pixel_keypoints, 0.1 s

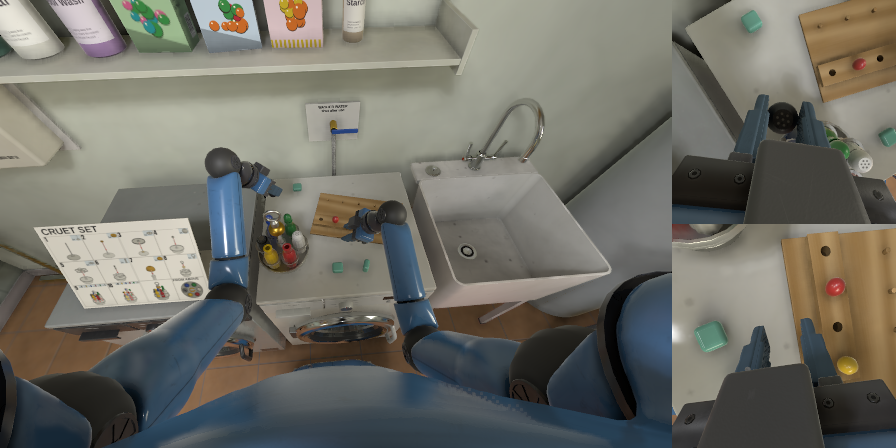R 39 29 844, -48 24 84, 17 -92 36, 34. L -199 -112 795, 28 12 95, 81 50 -30, 31. Base. Camera 813, 0 -56 -83

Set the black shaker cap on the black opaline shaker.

R531499500509523500512501500 L398450494425469500421463489 B500500500
